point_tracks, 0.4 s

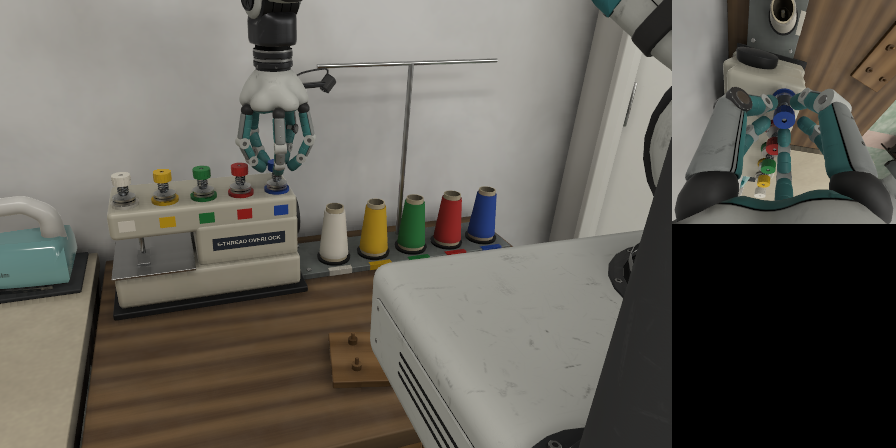R -98 -103 888, -2 90 44, -38 40 -84, 36, tips 0 -26 146, 25 -8 147, 15 21 147, -15 21 146, -25 -8 146. Base. Camera 524, 2 -90 -44
0: (272.8, 86.3, 0.836)
1: (282.9, 155.1, 0.912)
2: (266.8, 165.3, 0.865)
3: (0.000, -0.026, 0.146)
4: (0.025, -0.008, 0.147)
5: (0.015, 0.021, 0.147)
6: (-0.015, 0.021, 0.146)
7: (-0.025, -0.008, 0.146)
base: (0.000, 0.000, 0.000)

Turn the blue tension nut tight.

0: (272.8, 86.6, 0.836)
1: (271.7, 155.5, 0.910)
2: (279.0, 165.4, 0.867)
3: (0.000, -0.022, 0.146)
4: (0.020, -0.006, 0.147)
5: (0.013, 0.017, 0.147)
6: (-0.013, 0.018, 0.146)
7: (-0.021, -0.006, 0.146)
